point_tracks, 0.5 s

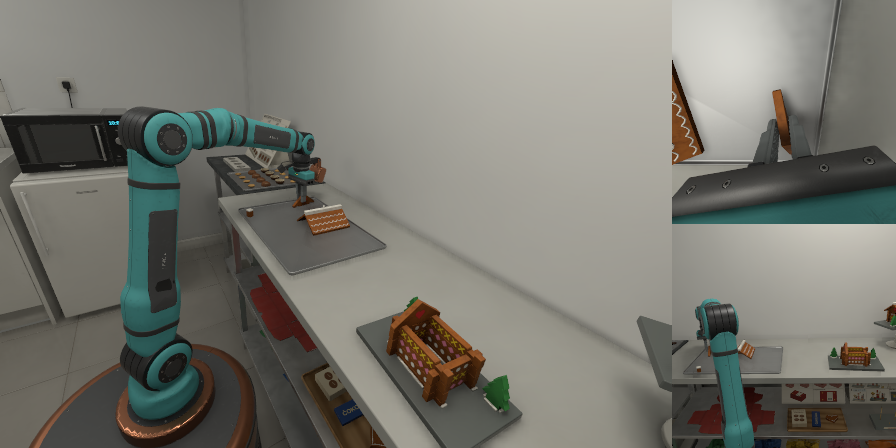R -143 -106 1246, -5 90 42, -71 -33 62, 16. Camera 473, 5 -91 -42
0: (300.3, 168.8, 1.195)
1: (303.1, 198.6, 1.234)
2: (297.6, 196.2, 1.257)

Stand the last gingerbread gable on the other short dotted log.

0: (300.5, 160.9, 1.180)
1: (302.1, 190.8, 1.225)
2: (299.0, 189.5, 1.238)
